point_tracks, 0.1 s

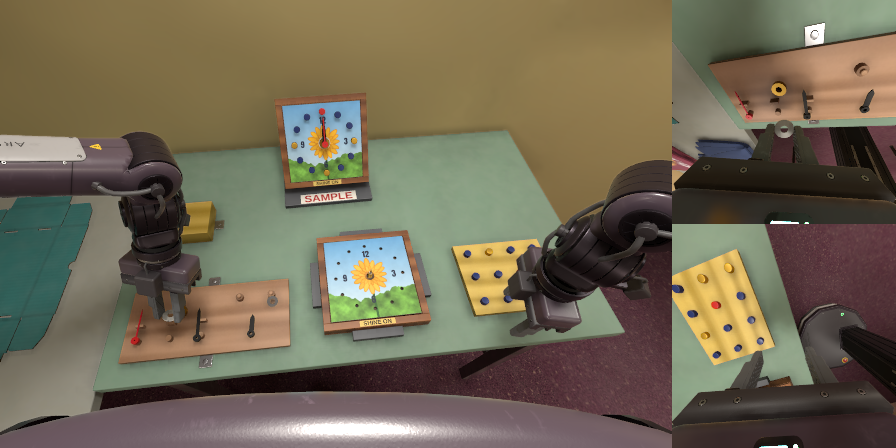R 303 146 554, 0 56 83, -13 82 -55, 60. L -297 157 584, -13 86 49, 99 16 -3, 26. Base. Head 0 56. Camera 658, 0 -56 -83
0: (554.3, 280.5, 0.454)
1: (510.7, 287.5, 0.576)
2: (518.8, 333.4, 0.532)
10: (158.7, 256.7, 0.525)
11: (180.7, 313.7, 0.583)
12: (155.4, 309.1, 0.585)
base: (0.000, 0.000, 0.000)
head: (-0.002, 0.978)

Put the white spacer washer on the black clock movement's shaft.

0: (554.3, 280.4, 0.454)
1: (510.7, 287.5, 0.576)
2: (518.8, 333.3, 0.532)
10: (182.5, 248.5, 0.515)
11: (203.6, 303.6, 0.580)
12: (180.2, 300.2, 0.581)
head: (-0.001, 0.978)
